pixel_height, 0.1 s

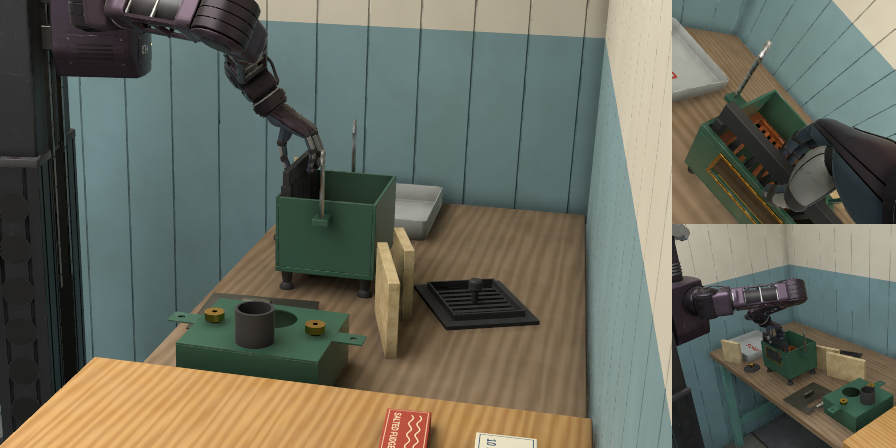R -55 476 1859, 0 100 0, 100 0 -7, 30, tips 13 18 104, 18 60 105, 4 60 105, -10 61 102, -23 63 92. Base. Camera 683, 1 30 95, 100 -3 0

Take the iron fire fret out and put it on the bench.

R298164207500500500491t500505500i500495500m500495500r500494500l500497500 B500500500
